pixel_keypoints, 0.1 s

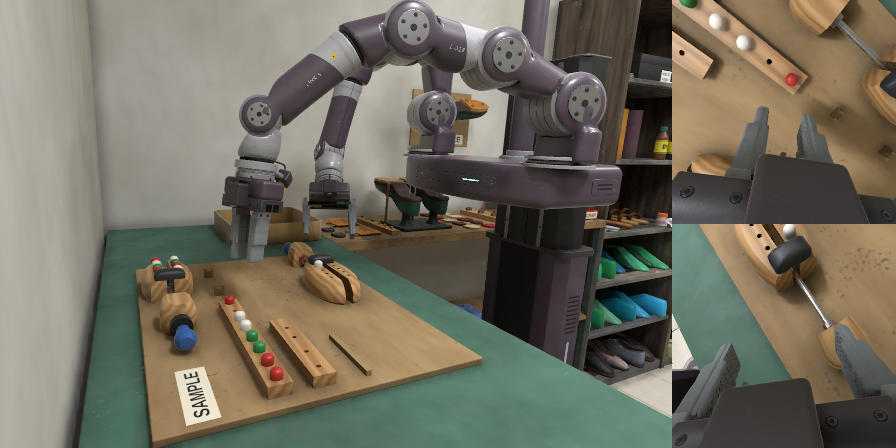R -15 18 990, 1 88 -48, -100 -2 -5, 94. L -148 48 720, -12 99 8, -80 -15 59, 30. Base. Camera 298, 3 -98 -19

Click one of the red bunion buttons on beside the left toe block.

R492445500 L405462477388563485402576472 B500500500
